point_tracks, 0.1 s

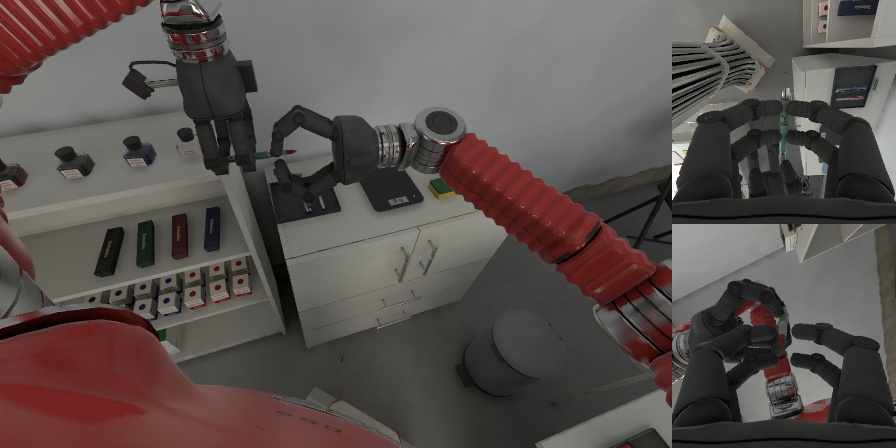R -91 -91 415, -99 12 -8, 7 86 51, 15, tips 18 -15 131, 18 16 131, -18 14 130, -18 -15 130. L -141 -90 432, 2 63 77, -17 -76 63, 3, tips 19 10 130, 18 -9 130, -18 -10 130, -18 10 130. Camera 1490, 0 -64 -77
0: (354.5, 148.8, 0.425)
1: (267.8, 145.3, 0.406)
2: (272.3, 169.6, 0.424)
3: (0.018, -0.015, 0.131)
4: (0.018, 0.016, 0.131)
5: (-0.018, 0.014, 0.130)
6: (-0.018, -0.015, 0.130)
10: (210.5, 77.9, 0.340)
11: (238.7, 156.4, 0.440)
12: (238.1, 166.3, 0.425)
13: (0.019, 0.010, 0.130)
14: (0.018, -0.009, 0.130)
15: (-0.018, -0.010, 0.130)
16: (-0.018, 0.010, 0.130)

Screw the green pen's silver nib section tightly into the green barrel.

0: (354.5, 148.8, 0.425)
1: (267.9, 145.6, 0.406)
2: (272.3, 169.4, 0.424)
3: (0.018, -0.015, 0.130)
4: (0.018, 0.015, 0.131)
5: (-0.018, 0.015, 0.130)
10: (210.3, 78.1, 0.340)
11: (238.6, 157.1, 0.439)
12: (238.1, 165.9, 0.426)
13: (0.019, 0.006, 0.128)
14: (0.018, -0.002, 0.125)
15: (-0.018, -0.001, 0.125)
16: (-0.018, 0.002, 0.125)
